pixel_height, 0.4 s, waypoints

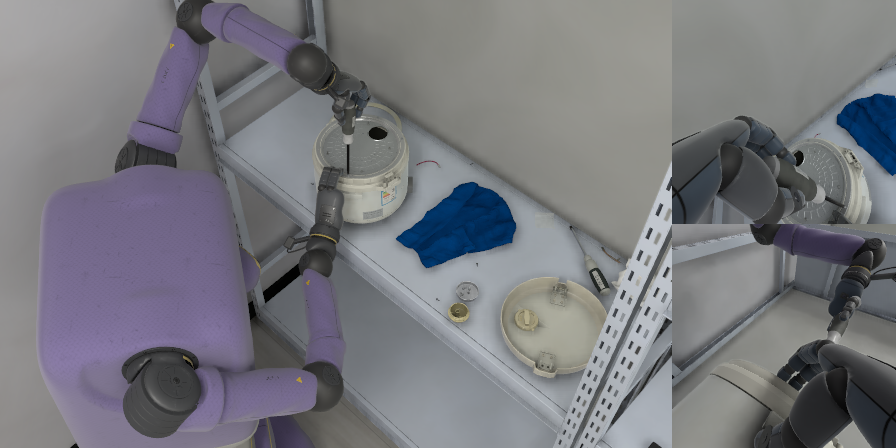R -77 1301 1134, 28 33 90, 9 -94 32, 52, tips 17 6 106, 26 74 106, 7 74 106. L -38 1096 1143, -6 100 -3, -66 -7 -75, 21, tips 17 -21 105, 26 -58 106, 7 -58 106. Camera 1445, -4 79 62, 100 6 0

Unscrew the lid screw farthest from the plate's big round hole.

R335183145500501500485t502529495i500482497m500491499 L345113349501425501485t505464484i500524488m500512496
